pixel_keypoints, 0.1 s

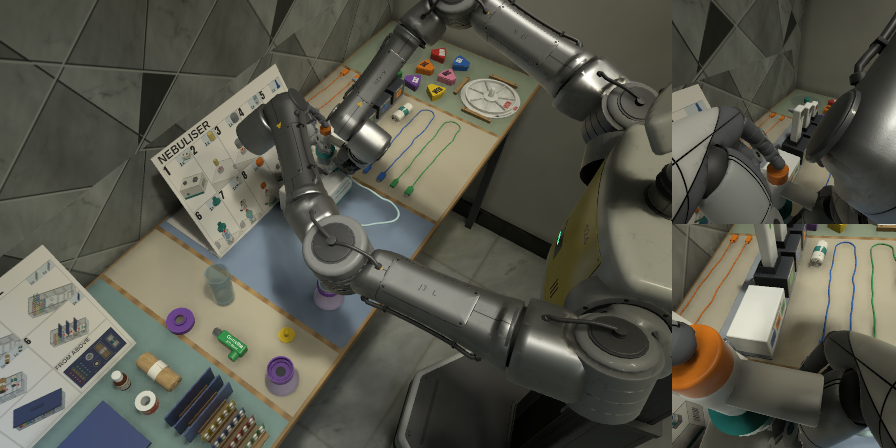R -10 -142 1329, -66 41 63, 54 -32 78, 0, tips 18 38 121, 19 61 122, 7 49 67, -11 47 60. L -24 -204 1199, 60 36 71, 12 84 -53, 40, tips 13 -13 134, 16 -92 135, 7 -47 80, -11 -44 72. Base. Camera 1915, 2 -59 -81

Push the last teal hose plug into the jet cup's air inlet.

R526381501493417503496415498t504531484i506472481m500500500r500499500 L456334515491387513489366508t500500500i496511500m500500501r500500501 B500500500
